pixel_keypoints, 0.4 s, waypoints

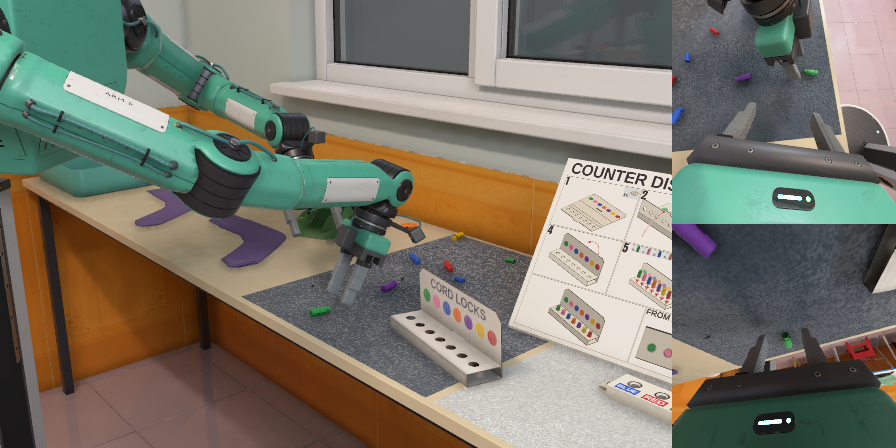R 9 120 1377, -38 92 10, 40 26 -88, 50. L -35 4 1483, 29 91 -31, -91 16 -39, 80. Camera 552, -2 -96 -29

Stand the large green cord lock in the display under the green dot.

R530509501496592501512612501 L463418502456508501503495501
